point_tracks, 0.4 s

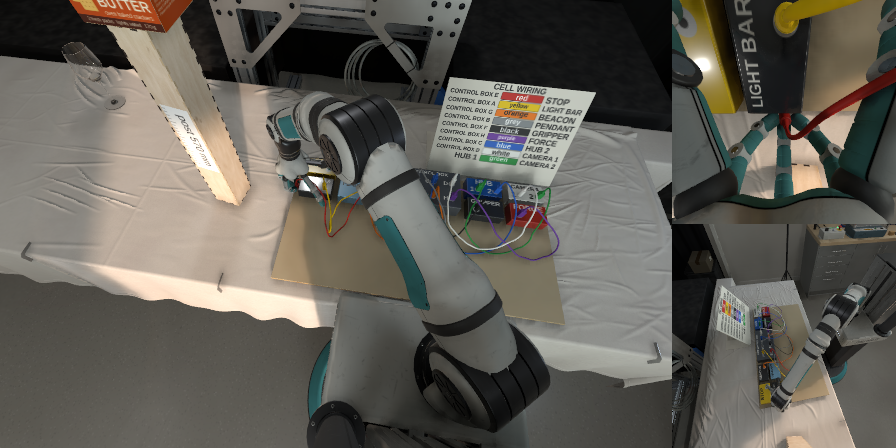R -124 -128 992, 3 48 88, -89 41 -19, 85, tips 0 -118 127, 112 -37 129, 8 14 146, -10 14 147, -14 -2 147. Base. Camera 869, 0 -47 -88
0: (290.9, 159.2, 0.887)
1: (311.4, 177.4, 1.002)
2: (281.9, 189.8, 0.982)
3: (0.000, -0.118, 0.127)
4: (0.112, -0.037, 0.129)
5: (0.008, 0.014, 0.146)
6: (-0.010, 0.014, 0.147)
7: (-0.014, -0.002, 0.147)
base: (0.000, 0.000, 0.000)

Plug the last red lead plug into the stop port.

0: (291.5, 159.0, 0.886)
1: (309.8, 178.2, 1.000)
2: (284.7, 188.7, 0.983)
5: (0.007, 0.010, 0.145)
6: (-0.006, 0.008, 0.145)
7: (-0.012, -0.002, 0.145)
